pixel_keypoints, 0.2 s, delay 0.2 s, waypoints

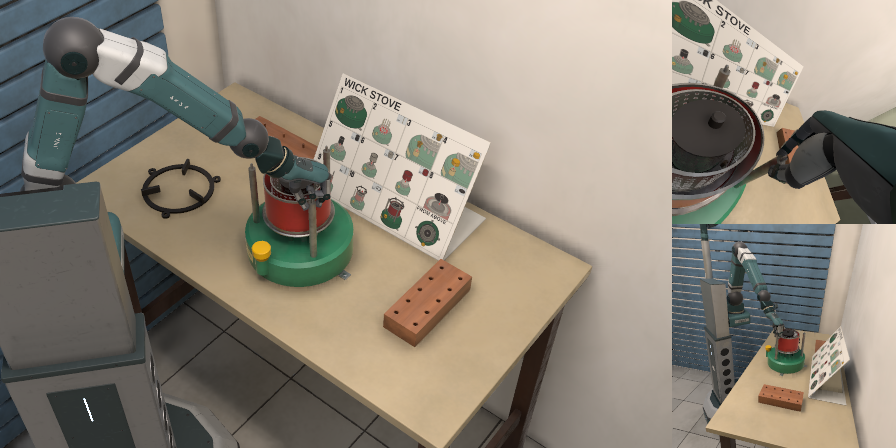R -50 -44 1746, 4 71 70, 98 -17 12, 4, tips 15 33 125, 16 60 126, 7 44 69. Base. Camera 1427, 0 -71 -70

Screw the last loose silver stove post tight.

R472401500468468499482465500t500497500i501503500m500500500 B500500500
